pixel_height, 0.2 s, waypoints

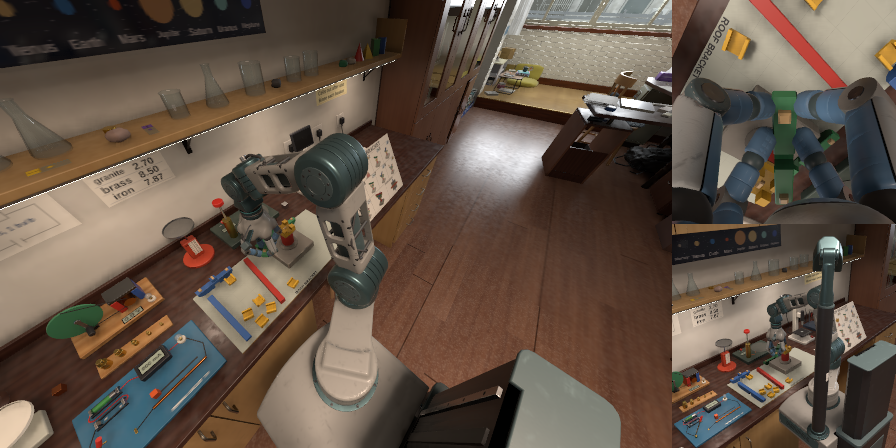R -232 589 453, 0 100 0, -71 0 70, 26, tips 0 -22 155, 23 0 156, 0 23 156, -22 0 156. Base. Camera 777, 0 72 69, 100 0 0

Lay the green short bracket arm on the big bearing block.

R266241197500518500485t500522487i465500477m500464476r535500476 B500500500
